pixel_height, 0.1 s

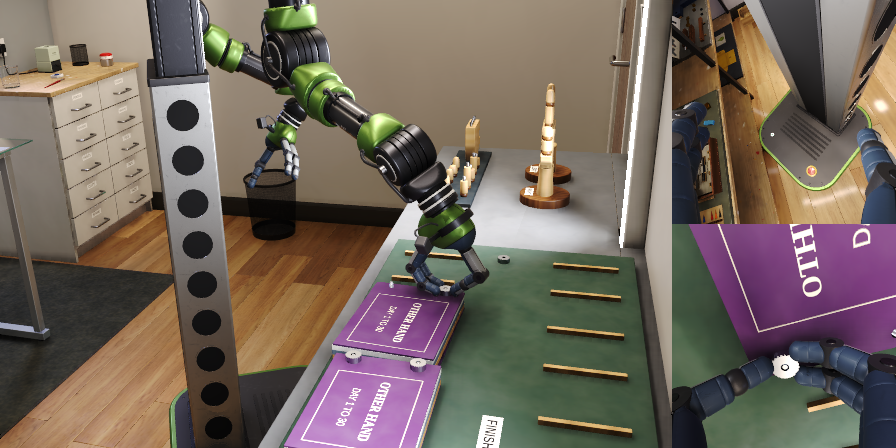R 153 564 1102, 0 100 2, -86 -1 51, 13, tips 0 -17 129, 12 12 130, -12 15 131. L -180 577 1779, -21 70 -68, -73 35 59, 126, tips 0 75 145, 12 -74 147, -12 -74 147. Base. Camera 612, -1 37 93, 100 4 0

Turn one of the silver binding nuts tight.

R445293049499529499487t500504498i500496498m500493497 L270176035 B500500500
